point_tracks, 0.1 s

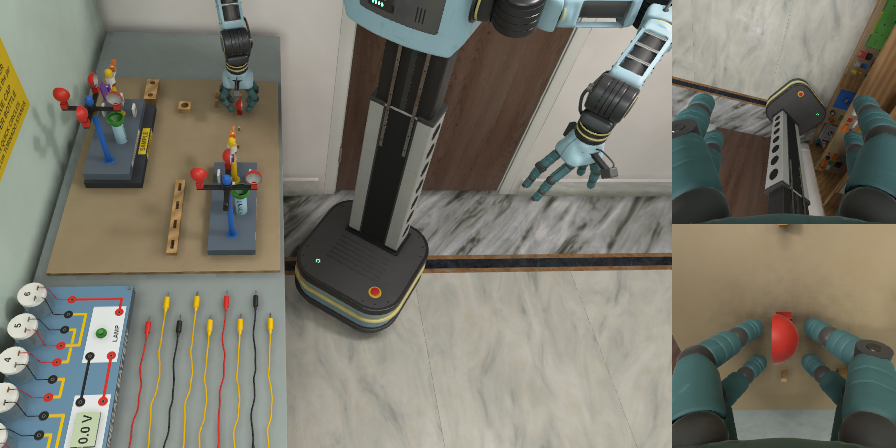R -281 -352 1638, -9 55 83, -99 1 -11, 33, tips 18 -25 131, 19 24 131, -19 24 131, -19 -24 131. L 458 -84 1146, -9 61 79, -94 21 -26, 112, tips 19 66 131, 19 -66 131, -19 -66 131, -19 66 131. Base. Camera 1139, 8 -61 -79
0: (236.4, 70.8, 1.538)
1: (247.9, 102.8, 1.641)
2: (229.6, 102.5, 1.635)
3: (0.018, -0.025, 0.131)
4: (0.019, 0.024, 0.131)
5: (-0.019, 0.024, 0.131)
6: (-0.019, -0.024, 0.131)
10: (585.1, 139.2, 1.051)
11: (531.8, 187.9, 1.128)
12: (585.8, 175.8, 1.163)
13: (0.019, 0.066, 0.131)
14: (0.019, -0.066, 0.131)
15: (-0.019, -0.066, 0.131)
16: (-0.019, 0.066, 0.131)
base: (0.000, 0.000, 0.000)

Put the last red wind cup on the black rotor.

0: (236.9, 72.8, 1.544)
1: (248.1, 104.5, 1.647)
2: (229.8, 104.2, 1.640)
4: (0.019, 0.025, 0.131)
6: (-0.019, -0.025, 0.131)
10: (585.3, 139.2, 1.051)
11: (532.0, 187.9, 1.129)
12: (585.9, 175.7, 1.163)
